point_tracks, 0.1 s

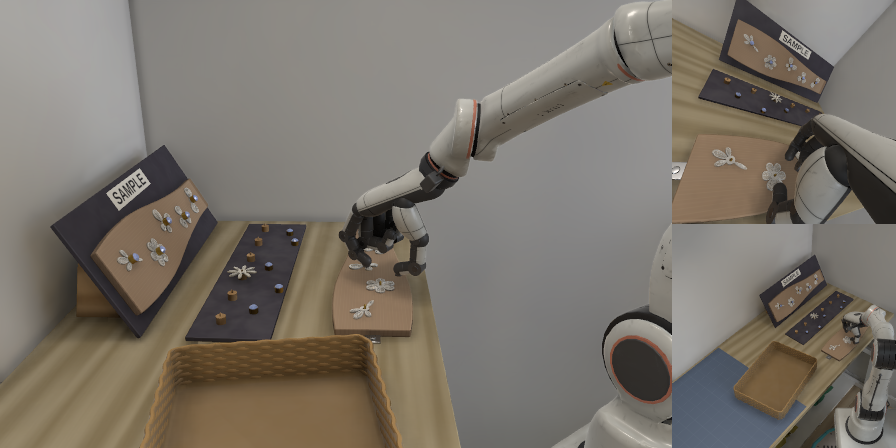R 80 80 1037, -1 93 36, -83 -20 51, 26, tips 23 34 155, 23 99 157, 9 62 105, -14 57 93, -30 55 84. Base. Camera 482, -1 -94 -35
0: (384.4, 203.7, 0.994)
1: (393.6, 273.3, 1.026)
2: (370.3, 266.8, 1.049)
3: (0.023, 0.034, 0.155)
4: (0.023, 0.099, 0.157)
5: (0.009, 0.062, 0.105)
6: (-0.014, 0.057, 0.093)
7: (-0.030, 0.055, 0.084)
base: (0.000, 0.000, 0.000)

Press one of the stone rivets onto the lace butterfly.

0: (375.7, 199.9, 0.991)
1: (382.0, 268.7, 1.027)
2: (365.1, 264.4, 1.042)
3: (0.025, 0.042, 0.154)
4: (0.024, 0.091, 0.157)
7: (-0.030, 0.056, 0.084)
